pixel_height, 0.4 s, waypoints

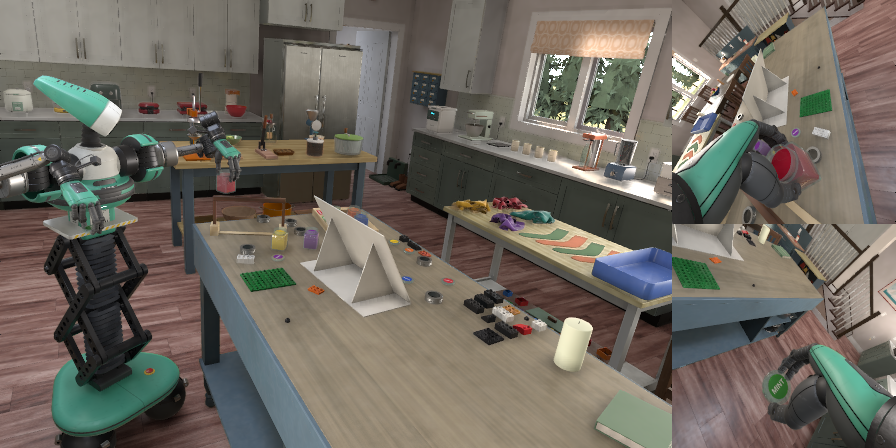R -676 545 1305, 0 100 0, 83 0 -56, 43, tips 15 17 124, 24 77 125, 7 74 125, -10 43 56, -22 42 51. L -377 485 1758, -1 100 0, -84 -1 55, 50, tips 15 -13 124, 24 -78 126, 6 -78 126, -10 -43 56, -22 -41 51. Base. Camera 770, 3 34 94, 100 -8 0

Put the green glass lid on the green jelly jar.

R089226225500500500485t502517497i498489498m500494499r500500500l501499500 L226175285500500500485t502473495i499513498m500514496r500500500l500500500 B420529500
